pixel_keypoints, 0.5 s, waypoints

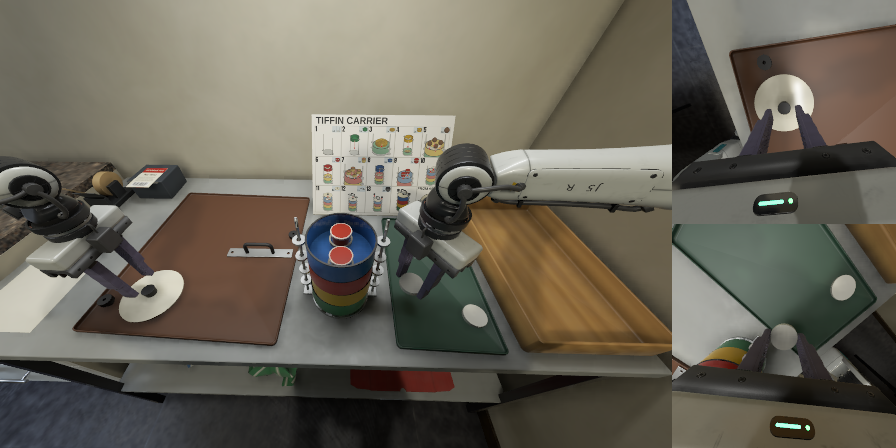R 160 120 468, 0 71 71, 54 60 -60, 49. L -434 126 490, 1 71 71, 5 -71 71, 42. Base. Head 0 45. Camera 504, 0 -71 -71

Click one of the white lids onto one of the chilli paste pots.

R559367364531455368563467414 B500500500
